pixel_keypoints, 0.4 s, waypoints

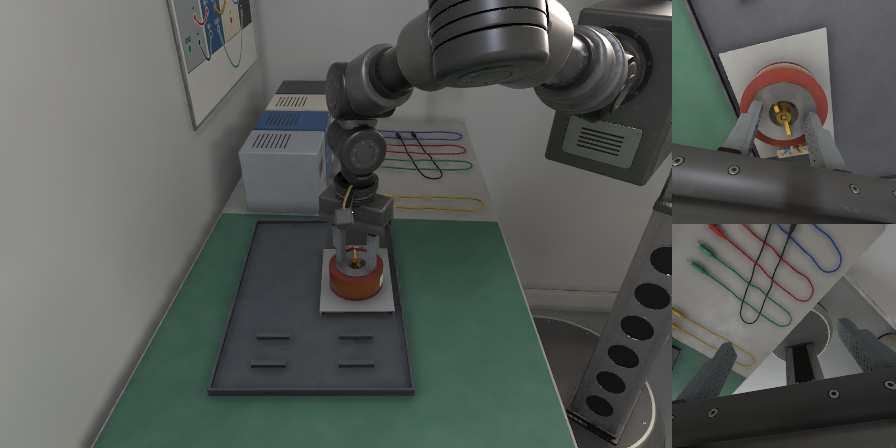R 285 -419 1124, 3 83 56, 69 -42 59, 110. L 34 56 790, 3 83 56, -89 -23 38, 46. Base. Camera 565, -3 -83 -56

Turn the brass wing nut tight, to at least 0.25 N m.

R621161500 L520441486502527488538542487 B500500500
